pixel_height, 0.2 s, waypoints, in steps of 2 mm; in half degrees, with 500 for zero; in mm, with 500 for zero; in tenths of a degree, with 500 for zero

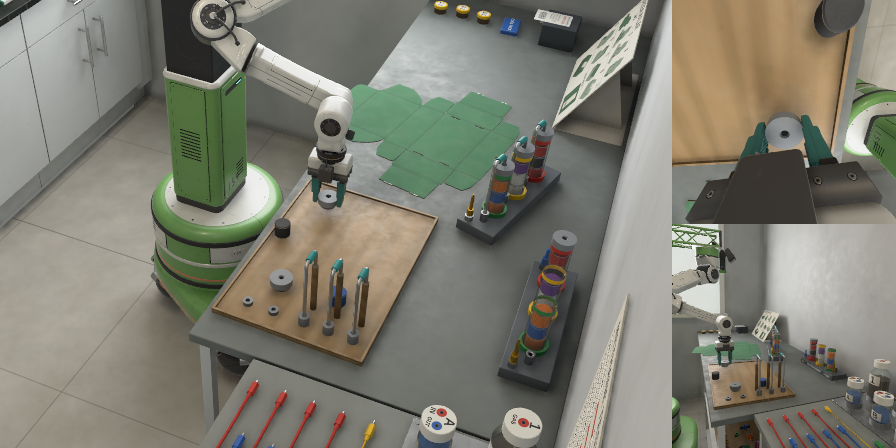R 52 1272 1579, 0 100 0, -96 0 28, 48. Base. Camera 2121, 4 65 76, 100 -6 0

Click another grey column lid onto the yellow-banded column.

R342195439500489500482 B500500500
